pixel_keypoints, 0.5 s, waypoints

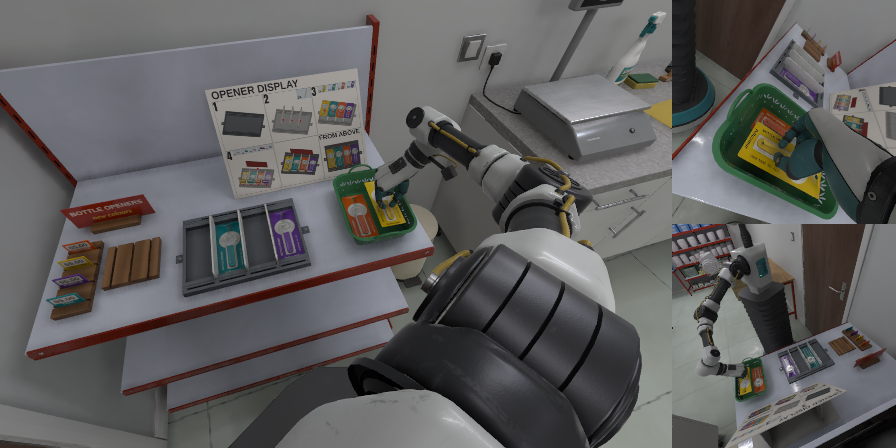R 138 -52 845, 0 62 78, -97 18 -14, 2, tips 16 35 123, 16 58 124, 7 45 64, -10 42 57, -22 41 52. Base. Head -46 51. Camera 1542, 0 -63 -78

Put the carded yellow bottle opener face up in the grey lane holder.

R515408450514461454510463454t501509497i501493497m500500500r499501498l500500500 B500500500
